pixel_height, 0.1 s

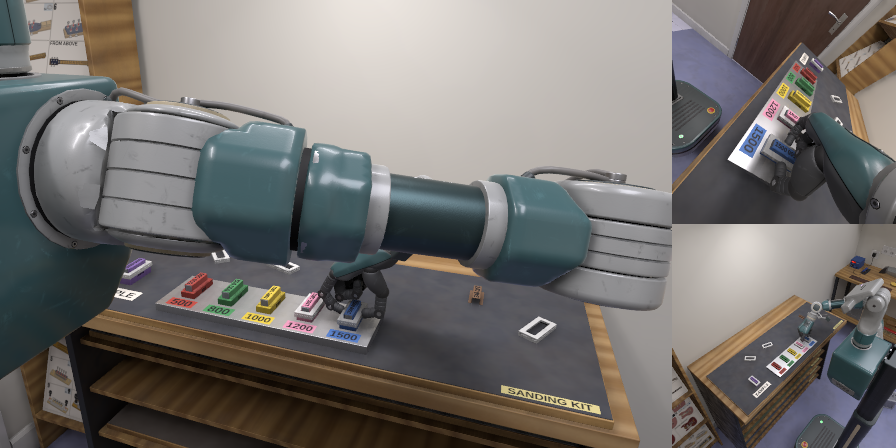R 33 423 694, 0 100 1, -95 0 31, 15, tips 17 25 107, 17 67 108, 7 44 64, -10 41 57, -21 40 52. Base. Camera 456, 0 36 93, 100 -1 0

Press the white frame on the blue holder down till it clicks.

R352317030500500500502t500499500i500502500m500500501r500500500l500499501 B500500500
